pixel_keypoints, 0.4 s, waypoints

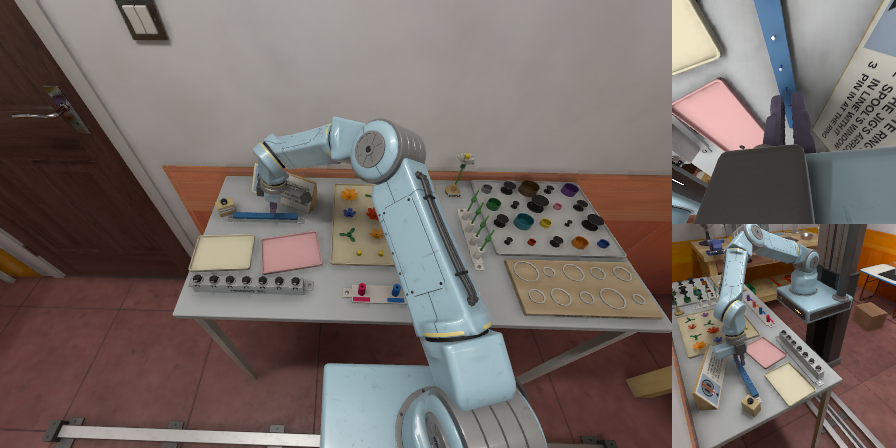R -180 -45 866, -17 62 77, 4 -77 63, 8. Base. Camera 698, 0 -63 -77

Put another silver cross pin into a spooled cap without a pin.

R438434510436486506439472512 B500500500
